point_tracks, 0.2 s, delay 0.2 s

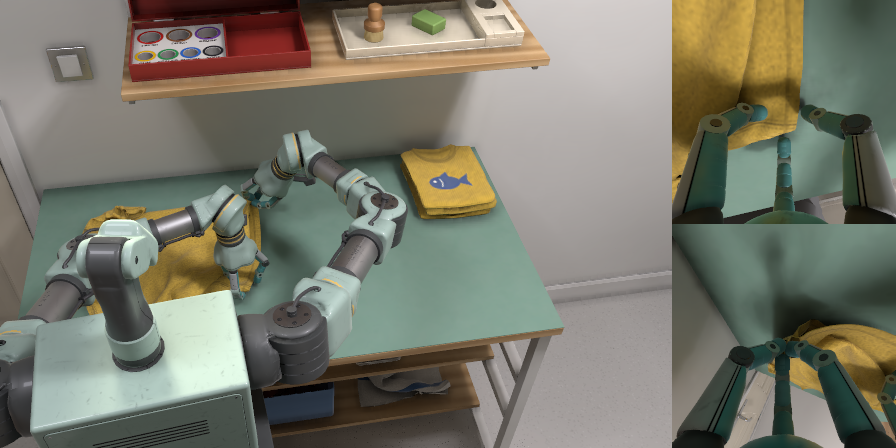R -193 -62 1667, -48 41 77, -30 75 -59, 1, tips 0 -6 147, 2 7 147, -11 4 141. L -209 134 1561, 7 70 71, 91 -34 24, 44, tips 0 31 147, 26 -15 146, -26 -15 147. Base. Camera 1993, 1 -71 -70
0: (275.8, 174.5, 1.575)
1: (256.7, 194.4, 1.673)
2: (253.6, 200.6, 1.661)
3: (0.000, -0.006, 0.147)
4: (0.002, 0.007, 0.147)
5: (-0.011, 0.004, 0.141)
10: (233.2, 246.2, 1.476)
11: (255.9, 277.0, 1.569)
12: (229.2, 287.2, 1.553)
13: (0.000, 0.031, 0.147)
14: (0.026, -0.015, 0.146)
15: (-0.026, -0.015, 0.147)
base: (0.000, 0.000, 0.000)

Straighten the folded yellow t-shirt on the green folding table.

0: (275.8, 174.5, 1.575)
1: (258.4, 190.8, 1.680)
2: (251.7, 204.2, 1.654)
3: (0.000, 0.020, 0.129)
4: (-0.027, -0.016, 0.118)
5: (0.007, -0.004, 0.129)
10: (233.6, 248.1, 1.479)
11: (256.3, 278.7, 1.572)
12: (229.5, 289.0, 1.557)
